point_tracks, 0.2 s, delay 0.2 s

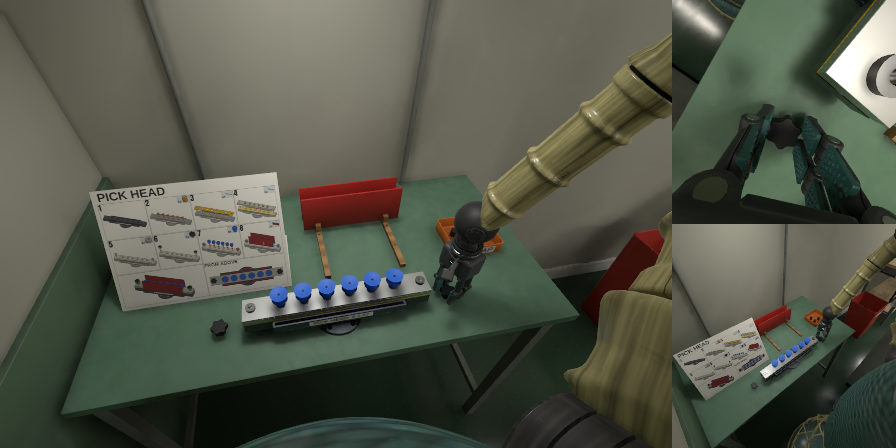R 285 162 823, 0 72 70, -53 -59 61, 34. Base. Head -22 44. Camera 1576, 0 -72 -70
0: (461.0, 256.6, 0.740)
1: (456.3, 295.3, 0.807)
2: (440.4, 279.9, 0.840)
base: (0.000, 0.000, 0.000)
head: (-0.384, 0.768)

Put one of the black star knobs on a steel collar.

0: (463.2, 249.7, 0.724)
1: (453.0, 284.7, 0.801)
2: (446.8, 279.1, 0.813)
